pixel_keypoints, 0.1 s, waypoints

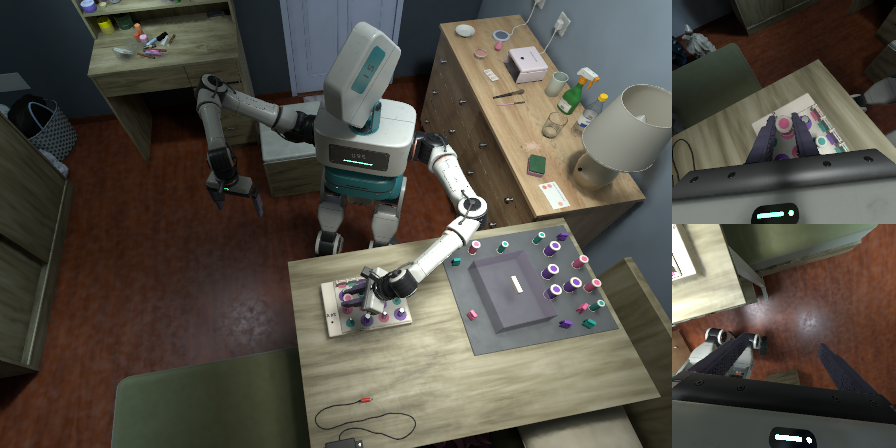R -322 -50 1333, 1 50 86, -98 -19 12, 128. L 36 239 1273, -57 30 77, 22 -85 49, 29. Base. Camera 1375, -1 -50 -86

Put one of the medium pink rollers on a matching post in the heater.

R396446500 L533603514512604511509621515 B500500500
